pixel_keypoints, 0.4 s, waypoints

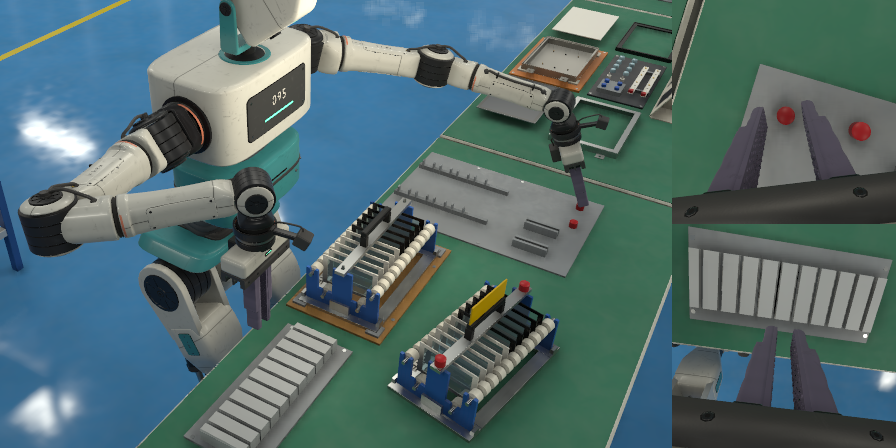R -132 159 1361, -3 80 60, -50 50 -70, 15. L 597 -68 1931, 35 77 53, -10 59 -80, 37. Base. Camera 1116, 3 -80 -60

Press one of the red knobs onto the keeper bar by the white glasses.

R420556500428628500417645500 L731408505743477505740457505 B500500500
